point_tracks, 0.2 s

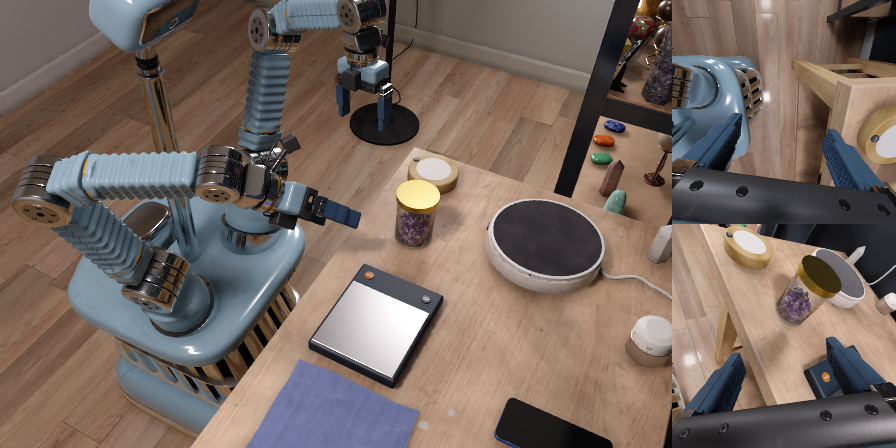R -1 -11 1130, 80 29 53, 54 5 -84, 94. L 58 -224 1364, 5 78 62, 77 37 -53, 94. Camera 1743, 1 -71 -70
0: (275.4, 194.6, 1.067)
1: (317.2, 215.3, 1.178)
2: (353.1, 217.8, 1.082)
10: (361.7, 61.0, 1.290)
11: (385.1, 123.2, 1.334)
12: (341.8, 107.5, 1.394)

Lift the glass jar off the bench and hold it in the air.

0: (287.2, 203.3, 1.081)
1: (338.9, 205.4, 1.183)
2: (364.6, 226.3, 1.083)
10: (354.4, 59.2, 1.295)
11: (371.3, 124.5, 1.328)
12: (342.2, 103.5, 1.408)
